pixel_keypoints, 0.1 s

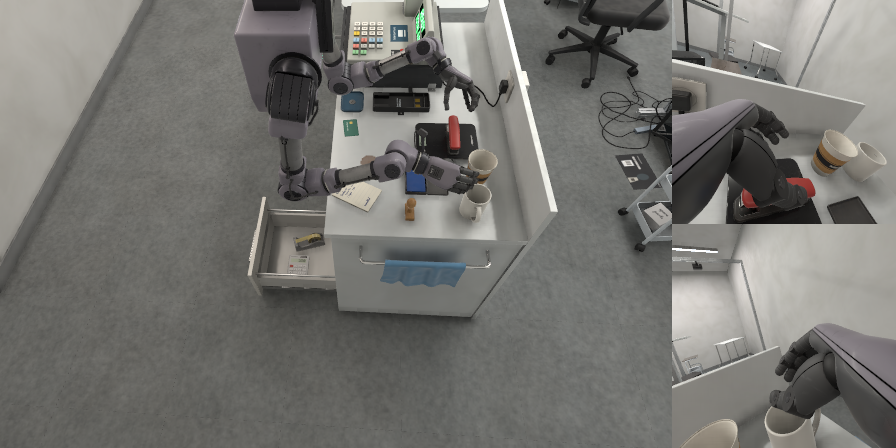R 392 -148 1195, 86 6 51, 42 49 -76, 20, tips 15 29 124, 22 64 125, 5 64 126, -12 65 122, -32 66 110. L 417 -394 1378, -3 100 6, -100 -3 7, 68, tips 15 -5 124, 24 -88 126, 5 -88 125, -15 -89 122, -37 -88 109. Base. Camera 1888, -4 -52 -85

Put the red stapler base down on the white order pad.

R603415500627418503638428498t500500500i500500500m500500500r500500500l500500500 L624272503610326503633327503t500498500i500500500r500500500l500501500
